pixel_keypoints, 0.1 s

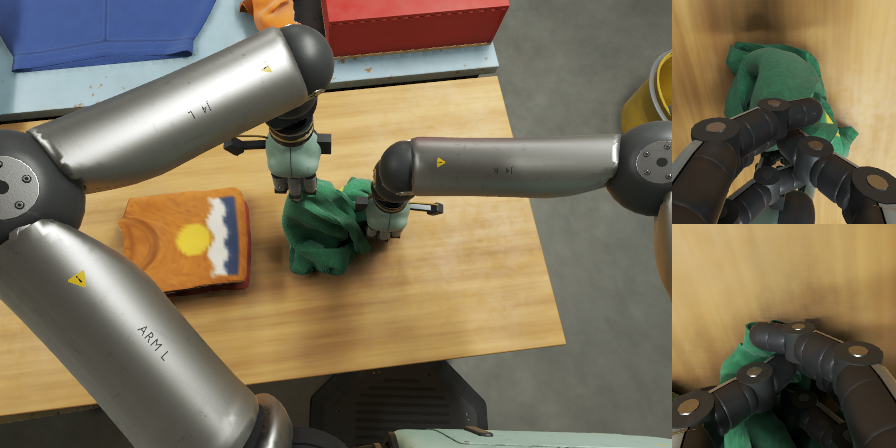R 90 0 934, -2 31 95, -3 95 -31, 0, tips 0 -2 140, 23 -10 140, 0 11 149, -23 -8 141. L -62 -64 763, -1 43 90, 2 -90 43, 0, tips 0 5 144, 23 12 140, 0 -10 150, -23 11 140. Base. Camera 913, 1 -30 -95

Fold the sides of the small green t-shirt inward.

R556462479547488482547502482t500515490i500500500m500477490r500498498 L451379490461433492460449493t500478485i500500500m500525489r500501500
